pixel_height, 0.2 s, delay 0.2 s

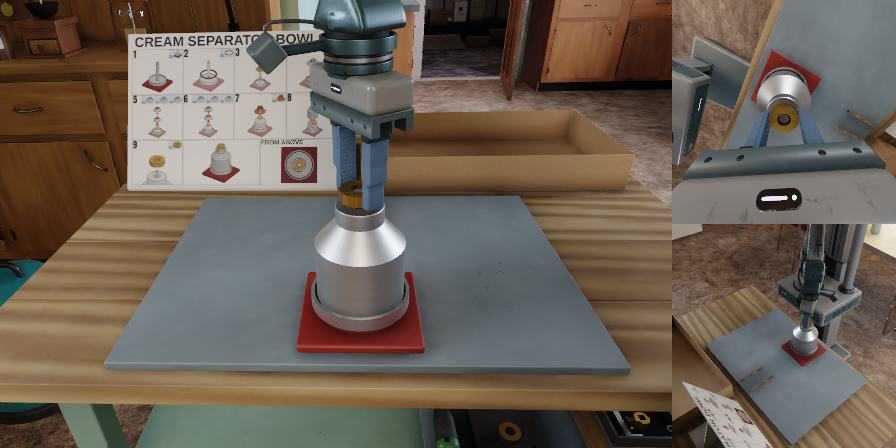R 18 215 449, 0 100 0, -51 0 86, 40. Base. Camera 393, -1 50 87, 100 3 0

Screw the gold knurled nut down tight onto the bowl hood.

R359187179500599500494 B500500500
